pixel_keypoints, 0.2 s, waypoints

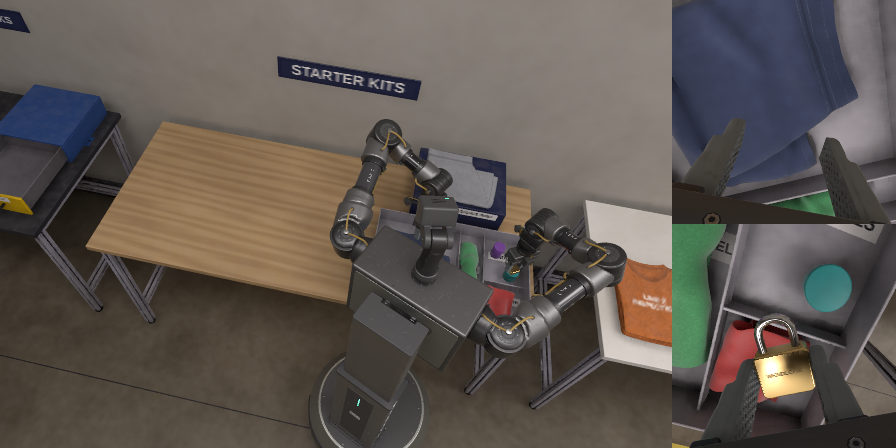R 660 160 1795, -5 58 81, 94 -25 23, 39. L 330 26 1851, -4 58 81, 66 -59 46, 60. Base. Camera 1681, 5 -58 -81

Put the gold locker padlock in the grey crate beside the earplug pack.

R689527511673556511684549510 L590481500 B500500500
